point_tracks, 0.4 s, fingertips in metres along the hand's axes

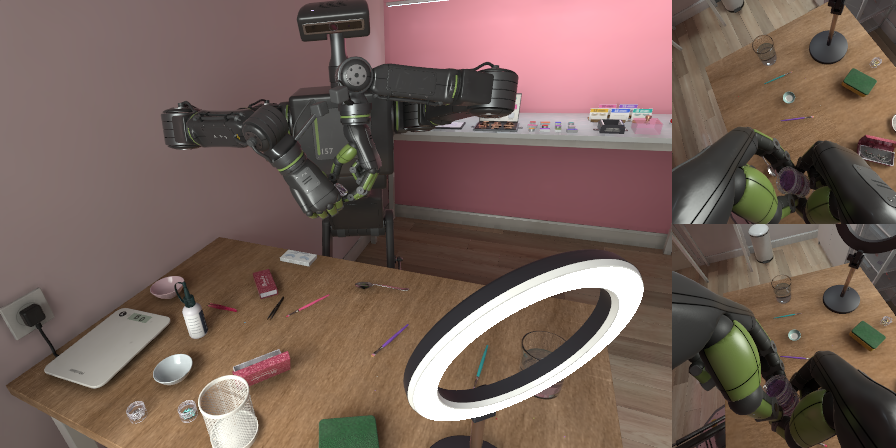R -1 -36 839, 28 36 89, 55 70 -46, 0, tips 16 32 123, 18 48 123, 6 46 60, -10 43 56, -22 42 51. L 10 -67 817, -52 75 41, -80 -60 6, 20, tips 12 -27 124, 24 -63 125, 11 -61 126, -10 -42 56, -22 -41 51. Base. Camera 621, -8 -89 -45
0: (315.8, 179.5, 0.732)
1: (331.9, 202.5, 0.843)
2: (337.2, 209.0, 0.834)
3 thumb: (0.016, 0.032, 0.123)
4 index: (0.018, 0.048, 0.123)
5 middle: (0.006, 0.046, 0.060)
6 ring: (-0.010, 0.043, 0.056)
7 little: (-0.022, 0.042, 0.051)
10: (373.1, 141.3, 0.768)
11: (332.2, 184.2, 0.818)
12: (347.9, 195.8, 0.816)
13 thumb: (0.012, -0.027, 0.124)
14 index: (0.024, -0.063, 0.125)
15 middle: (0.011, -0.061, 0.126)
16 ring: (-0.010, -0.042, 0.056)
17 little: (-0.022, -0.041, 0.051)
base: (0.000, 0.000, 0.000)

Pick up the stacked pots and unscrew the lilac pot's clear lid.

0: (316.8, 179.3, 0.733)
1: (332.6, 202.3, 0.845)
2: (337.9, 208.8, 0.835)
3 thumb: (0.019, 0.065, 0.108)
4 index: (0.024, 0.020, 0.106)
5 middle: (0.006, 0.046, 0.062)
10: (372.3, 141.3, 0.767)
11: (334.1, 187.0, 0.813)
12: (343.6, 192.7, 0.818)
13 thumb: (0.018, -0.063, 0.110)
14 index: (0.021, -0.049, 0.120)
15 middle: (0.005, -0.039, 0.116)
16 ring: (-0.010, -0.043, 0.055)
17 little: (-0.021, -0.041, 0.052)
